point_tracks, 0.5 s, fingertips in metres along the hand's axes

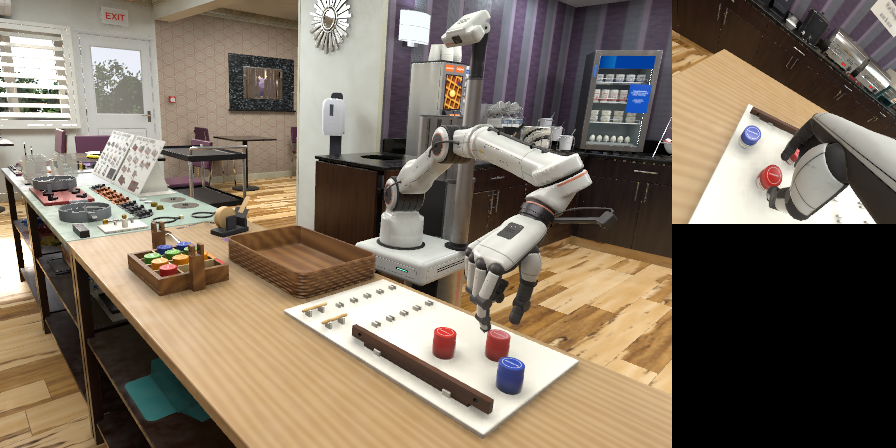R 310 177 857, -3 97 26, -90 9 -42, 31, tips 21 30 176, 22 103 178, 9 61 105, -14 57 94, -30 56 85. Base. Camera 1248, 3 -97 -25
0: (507.8, 257.0, 0.826)
1: (509.9, 315.2, 0.868)
2: (489.5, 319.9, 0.846)
3 thumb: (0.021, 0.030, 0.176)
4 index: (0.022, 0.103, 0.178)
5 middle: (0.009, 0.061, 0.105)
6 ring: (-0.014, 0.057, 0.094)
7 little: (-0.030, 0.056, 0.085)
base: (0.000, 0.000, 0.000)

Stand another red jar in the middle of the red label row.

0: (506.2, 270.4, 0.833)
1: (507.8, 327.6, 0.873)
2: (488.8, 332.4, 0.853)
3 thumb: (0.021, 0.032, 0.176)
4 index: (0.021, 0.101, 0.178)
5 middle: (0.008, 0.062, 0.105)
6 ring: (-0.014, 0.057, 0.093)
